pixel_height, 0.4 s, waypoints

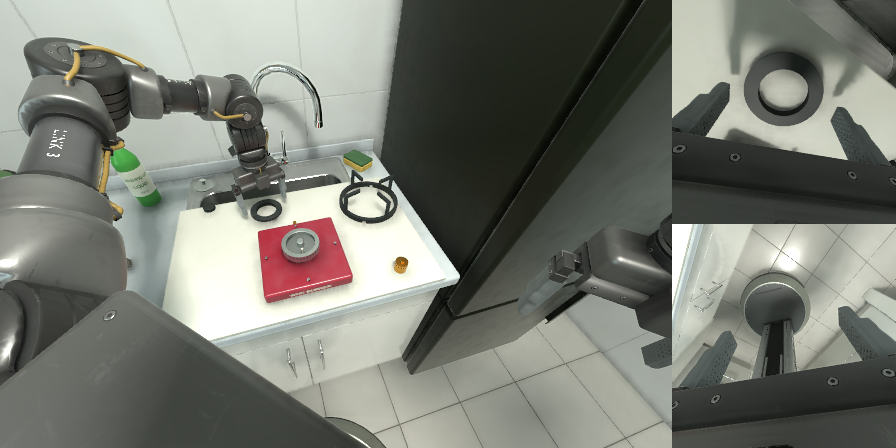R 279 290 117, 0 100 0, 88 0 -47, 110. L -205 503 564, 0 100 0, 82 0 58, 110. Base. Head 28 47. Camera 562, 0 73 69, 100 0 0

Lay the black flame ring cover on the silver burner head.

R588326272 L265206037500500501501 B500500500 E500500
